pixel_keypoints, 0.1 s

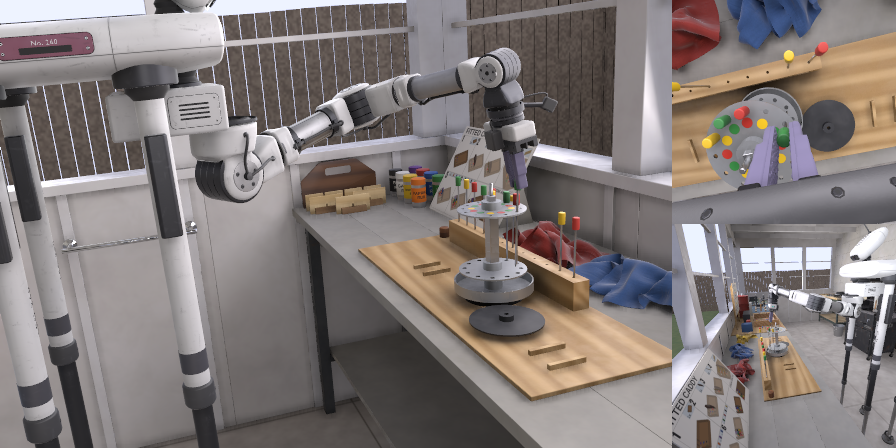R 358 -84 1238, 26 92 30, 28 23 -93, 13. Base. Camera 1376, -8 -96 -26

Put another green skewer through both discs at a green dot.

R669370507676455504683459509 B500500500
